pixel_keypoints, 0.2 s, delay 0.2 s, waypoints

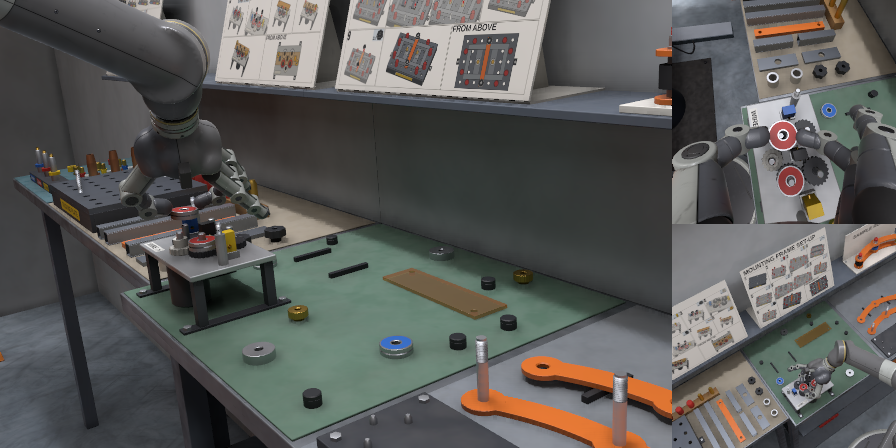R -221 -24 1081, -10 60 80, 95 -18 25, 31, tips 0 -29 158, 30 94 177, 0 25 161, -30 108 170. Base. Camera 388, -9 -96 -27

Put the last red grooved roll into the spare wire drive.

R342396502335481503360475500t500509496i500501500m500484493r500500500 B500501500
